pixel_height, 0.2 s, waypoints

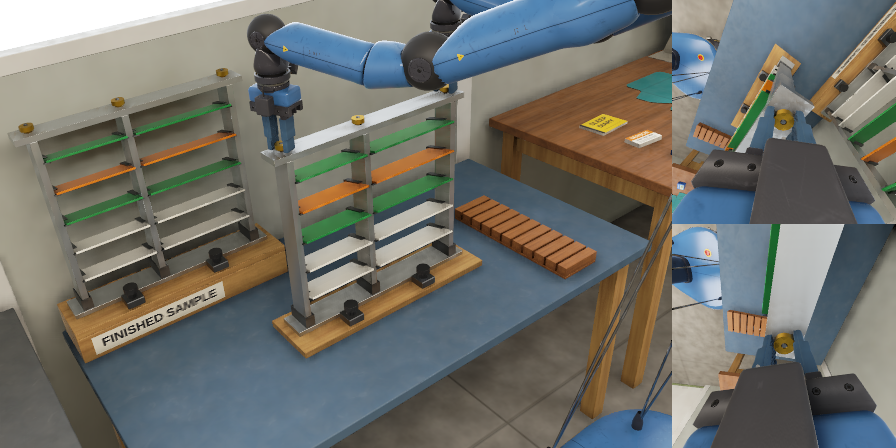R 213 583 1534, 0 100 0, -84 0 54, 28. L -156 583 1275, 0 100 0, -86 0 52, 28. Base. Camera 1074, -4 52 85, 100 7 0

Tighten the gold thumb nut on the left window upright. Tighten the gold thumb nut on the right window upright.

R444085492500599500493 L280143492500599499492 B500500500
